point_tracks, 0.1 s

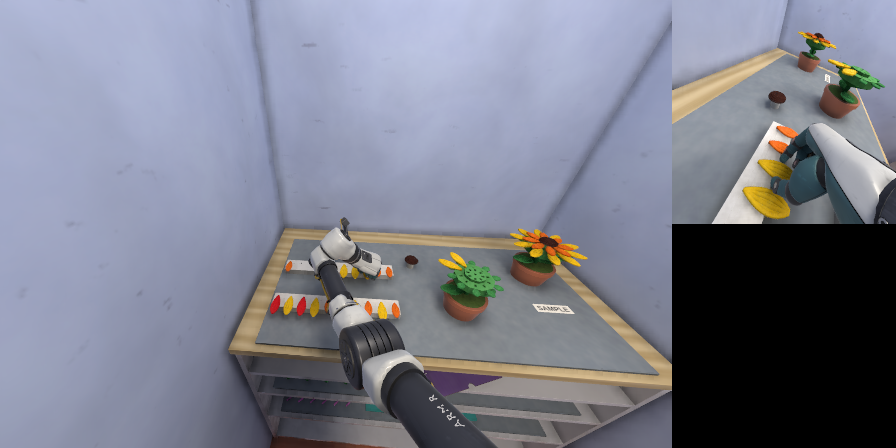R 112 168 803, 2 62 78, 100 3 -4, 12, tips 15 28 125, 15 66 126, 6 43 74, -10 40 66, -21 39 60. Base. Head -10 31. Camera 626, 1 -84 -55
0: (369.7, 252.3, 0.709)
1: (361.7, 269.7, 0.803)
2: (370.6, 270.0, 0.802)
3: (0.015, 0.028, 0.125)
4: (0.015, 0.066, 0.126)
5: (0.006, 0.043, 0.074)
6: (-0.010, 0.040, 0.066)
7: (-0.021, 0.039, 0.060)
base: (0.000, 0.000, 0.000)
head: (-0.172, 0.540)

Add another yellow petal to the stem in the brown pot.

0: (369.7, 252.3, 0.709)
1: (362.6, 269.7, 0.803)
2: (369.7, 270.0, 0.802)
3: (0.015, 0.031, 0.125)
4: (0.016, 0.061, 0.125)
5: (0.006, 0.043, 0.075)
head: (-0.171, 0.540)
